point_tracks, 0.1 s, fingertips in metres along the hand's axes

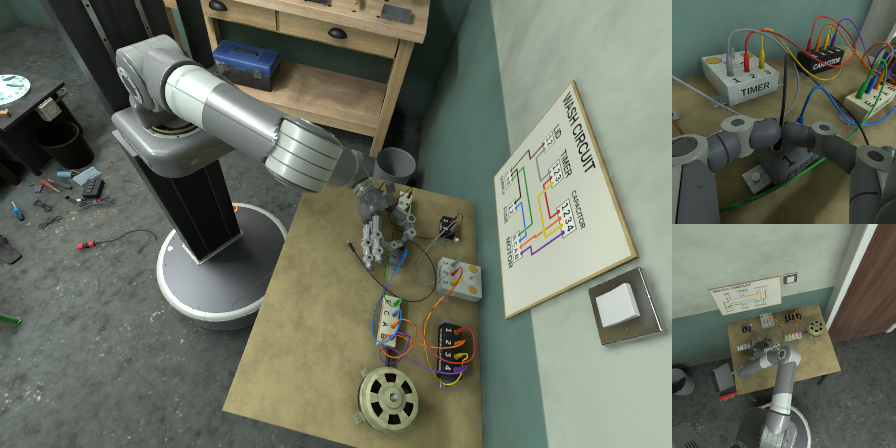R 183 56 830, 55 82 -18, -78 43 -45, 0, tips 0 -15 159, 30 109 169, 0 7 158, -30 109 168. Base. Camera 760, 11 -53 -84
0: (377.4, 207.9, 0.851)
1: (405.2, 242.1, 0.834)
2: (400.1, 245.5, 0.825)
3 thumb: (0.000, -0.015, 0.159)
4 index: (0.030, 0.109, 0.169)
5 middle: (0.000, 0.007, 0.158)
6 ring: (-0.030, 0.109, 0.168)
base: (0.000, 0.000, 0.000)

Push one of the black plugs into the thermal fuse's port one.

0: (376.7, 207.3, 0.851)
1: (406.5, 240.1, 0.839)
2: (397.2, 246.3, 0.822)
3 thumb: (0.000, -0.022, 0.158)
4 index: (0.030, 0.123, 0.158)
5 middle: (0.000, 0.019, 0.160)
6 ring: (-0.030, 0.123, 0.157)
